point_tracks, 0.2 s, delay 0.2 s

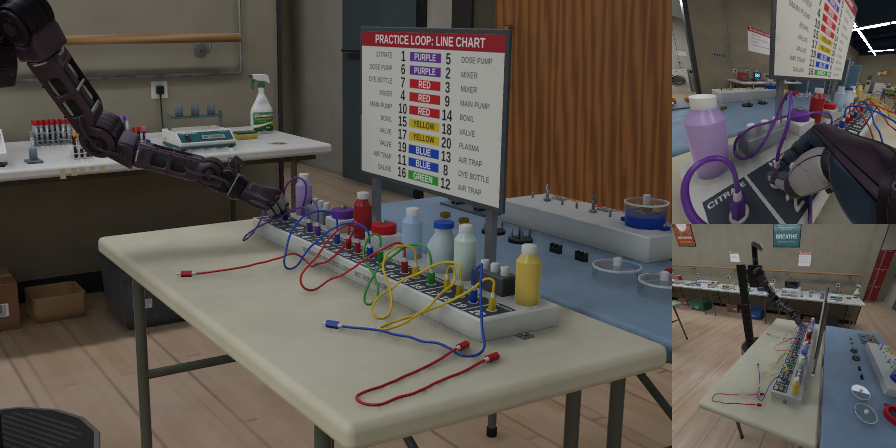R -127 -24 2188, 48 64 60, 80 -6 -59, 0, tips 18 32 104, 14 49 106, 6 38 52, -8 36 47, -18 35 43. Base. Camera 526, 0 -97 -22
0: (255.8, 179.5, 2.117)
1: (279.2, 213.2, 2.194)
2: (285.6, 212.6, 2.183)
3: (0.018, 0.032, 0.104)
4: (0.014, 0.049, 0.106)
5: (0.006, 0.038, 0.052)
6: (-0.008, 0.036, 0.047)
7: (-0.018, 0.035, 0.043)
base: (0.000, 0.000, 0.000)

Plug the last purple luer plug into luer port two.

0: (256.0, 183.0, 2.120)
1: (278.7, 216.8, 2.198)
2: (285.2, 216.4, 2.186)
3: (0.017, 0.062, 0.088)
4: (0.019, 0.019, 0.088)
6: (-0.009, 0.036, 0.047)
